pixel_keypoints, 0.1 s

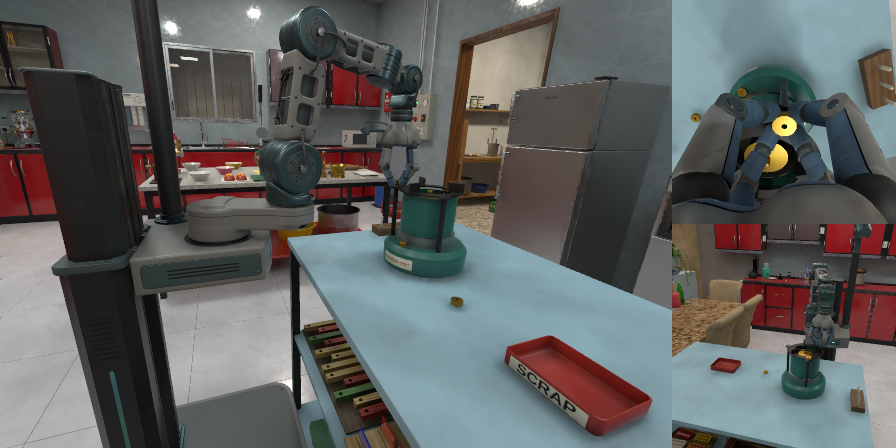R 174 -124 900, -2 96 29, 78 -17 60, 19, tips 0 -19 157, 20 0 157, 0 19 157, -19 0 157. Base. Camera 374, 2 -96 -29

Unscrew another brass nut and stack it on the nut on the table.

R563368500558434501560433499t500515492i477500488m500476487r523500487 B500500500
